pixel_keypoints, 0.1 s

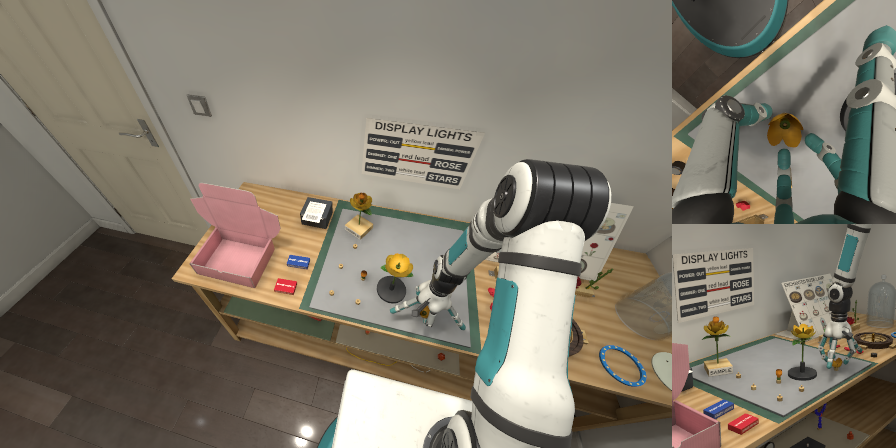R 304 289 921, 0 66 75, 24 -72 64, 56, tips 0 -36 146, 111 -36 131, 21 29 147, -21 29 147, -110 -36 132. Base. Camera 937, 0 -66 -75

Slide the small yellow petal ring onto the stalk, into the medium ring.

R598602506588642509588615502t500503500i502499498m497497500r503496500l498499498 B500500500
